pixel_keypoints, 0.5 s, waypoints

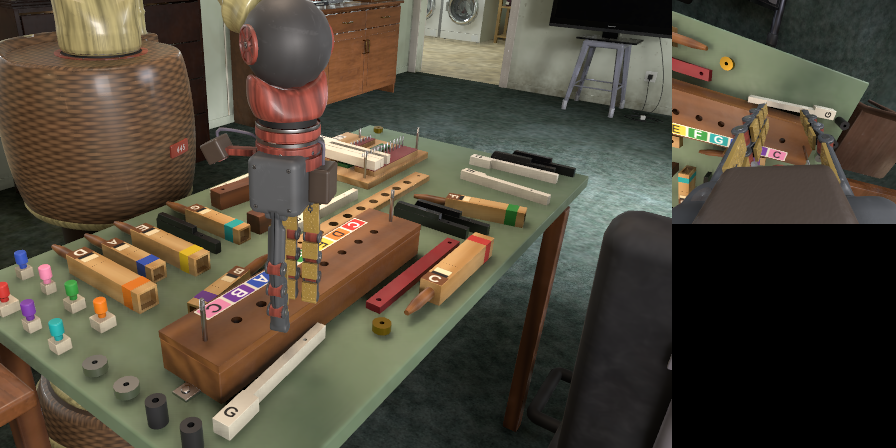R -51 83 648, -2 90 44, -28 41 -87, 53. Base. Camera 468, 3 -90 -44

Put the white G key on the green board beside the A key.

R450467490483607459419621527 B500500500
